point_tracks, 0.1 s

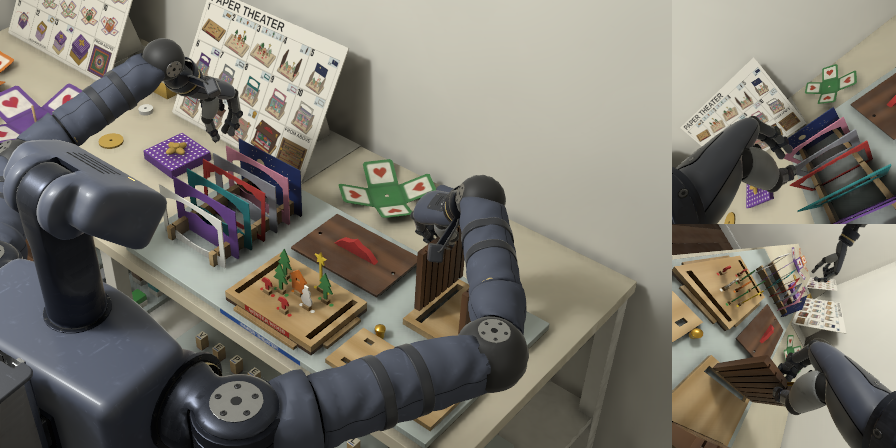R 180 28 1707, 26 50 82, -76 -42 50, 7, tips 15 34 124, 24 57 125, 6 57 125, -10 40 60, -21 40 55. L -217 -176 1912, 1 78 62, -66 47 -58, 16, tips 15 -31 124, 23 -63 125, 6 -62 125, -10 -40 66, -21 -39 59. Base. Camera 2066, -1 -78 -62
0: (427.3, 202.8, 1.608)
1: (447.1, 242.7, 1.700)
2: (434.1, 235.8, 1.713)
3: (0.015, 0.034, 0.124)
4: (0.024, 0.057, 0.125)
5: (0.006, 0.057, 0.125)
6: (-0.010, 0.040, 0.060)
7: (-0.021, 0.040, 0.055)
10: (216.0, 75.9, 1.837)
11: (214.2, 134.7, 1.901)
12: (228.0, 126.8, 1.922)
13: (0.015, -0.031, 0.124)
14: (0.023, -0.063, 0.125)
15: (0.006, -0.062, 0.125)
16: (-0.010, -0.040, 0.066)
17: (-0.021, -0.039, 0.059)
base: (0.000, 0.000, 0.000)

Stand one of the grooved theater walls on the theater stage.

0: (410.8, 180.1, 1.587)
1: (430.3, 220.7, 1.680)
2: (420.8, 215.8, 1.690)
3: (0.016, 0.046, 0.120)
4: (0.023, 0.051, 0.123)
5: (0.006, 0.051, 0.122)
6: (-0.010, 0.041, 0.058)
7: (-0.020, 0.041, 0.053)
10: (215.6, 75.8, 1.837)
11: (213.9, 134.6, 1.901)
12: (227.6, 126.8, 1.922)
14: (0.024, -0.063, 0.125)
15: (0.006, -0.061, 0.125)
